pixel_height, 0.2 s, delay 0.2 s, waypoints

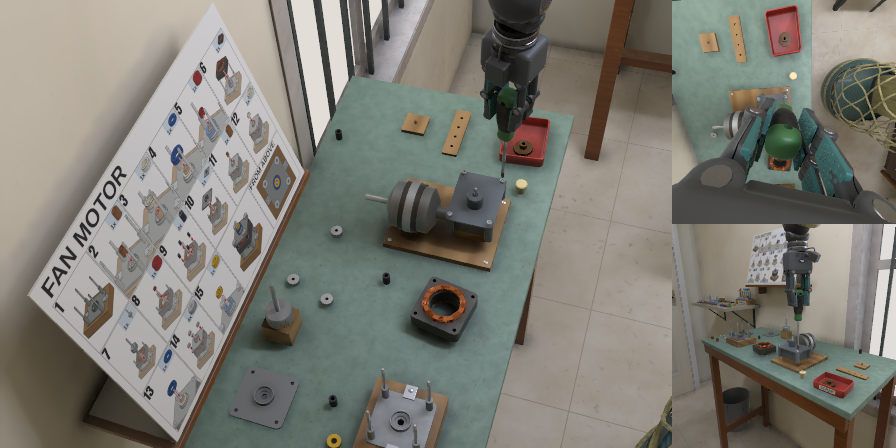R 167 1022 951, 0 100 3, 76 2 -65, 31. Camera 1278, -8 80 59, 100 9 0

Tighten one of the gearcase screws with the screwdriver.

R507106255499406500489
